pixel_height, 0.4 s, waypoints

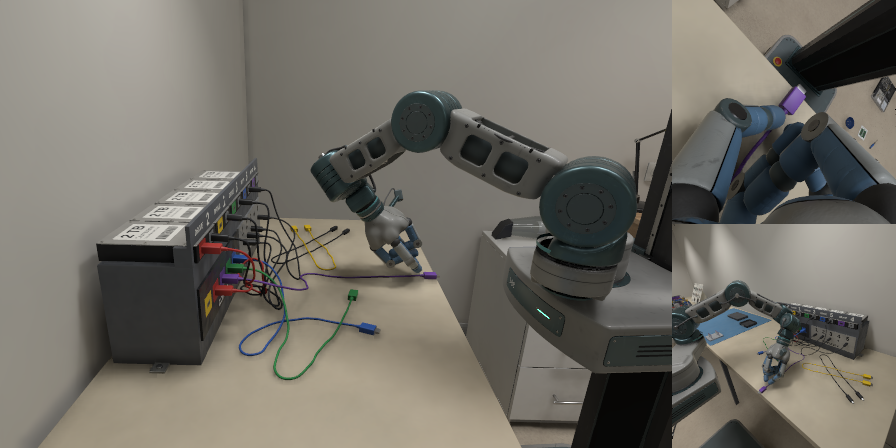R 194 400 889, 64 77 5, 7 0 -100, 5, tips 0 -12 158, -23 0 95, 0 12 157, 16 0 125. Base. Camera 434, 1 33 95, 100 -3 0

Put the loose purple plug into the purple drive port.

R418271014500502500499t500500500i499500503m500500500r504500496 B500500500
